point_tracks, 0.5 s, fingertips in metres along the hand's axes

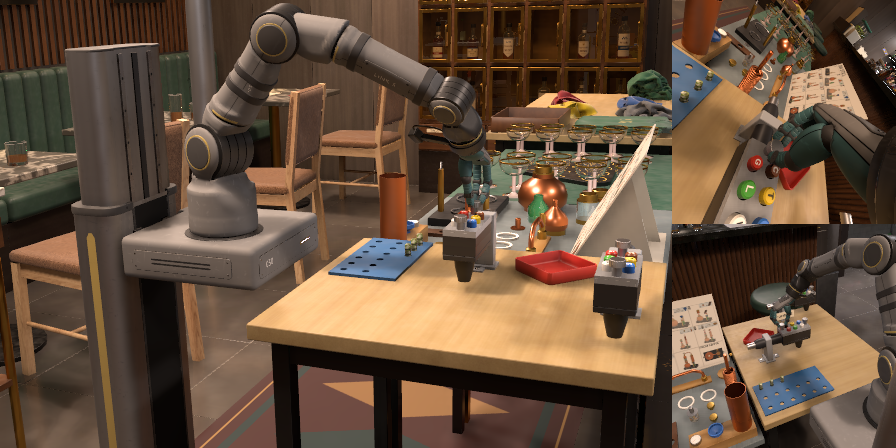R 251 -46 1514, 2 97 25, 62 -21 76, 15, tips 12 25 105, 20 52 105, 5 53 105. Base. Camera 488, -3 -97 -25
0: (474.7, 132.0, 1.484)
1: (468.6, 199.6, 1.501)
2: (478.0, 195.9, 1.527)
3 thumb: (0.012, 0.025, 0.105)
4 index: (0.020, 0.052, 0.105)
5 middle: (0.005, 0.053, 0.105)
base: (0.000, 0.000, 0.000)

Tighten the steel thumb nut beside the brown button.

0: (474.1, 133.1, 1.485)
1: (467.1, 198.7, 1.517)
2: (478.5, 198.9, 1.513)
3 thumb: (0.015, 0.038, 0.101)
4 index: (0.019, 0.047, 0.104)
5 middle: (0.005, 0.048, 0.103)
